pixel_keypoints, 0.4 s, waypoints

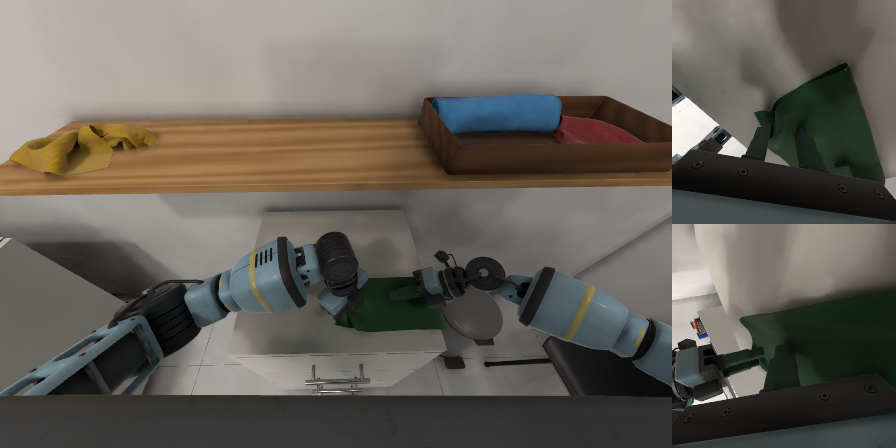R 152 184 580, -80 37 48, 61 53 60, 0. L 33 216 553, 16 75 64, 68 -55 48, 32. Base. Head 0 49. Camera 1324, 0 -66 -75

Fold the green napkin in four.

R605590502555603498560608506 L508584508519618502509635513 B500500500 E500499
